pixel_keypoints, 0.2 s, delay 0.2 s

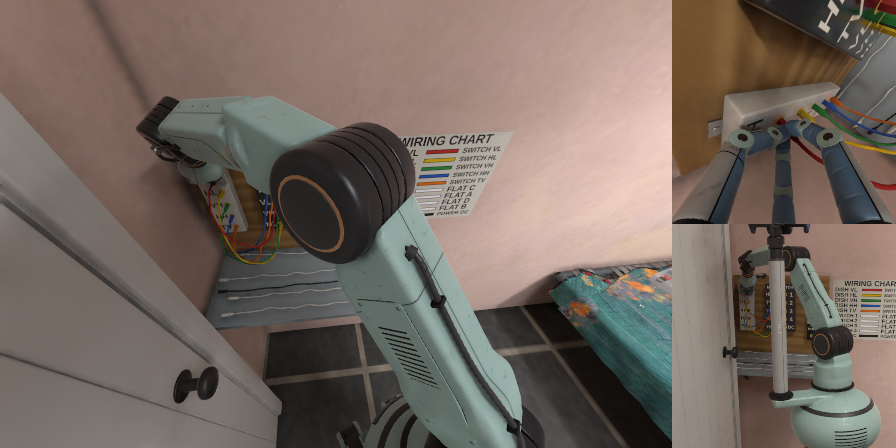R -335 -124 614, -26 13 96, -6 99 -15, 0, tips 0 0 143, 8 5 147, -9 4 147. Base. Head -25 43. Camera 1544, 0 -73 -69

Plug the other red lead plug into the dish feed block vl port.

R364405504380415508377446498t500521483i464479465m536480466 B500500500
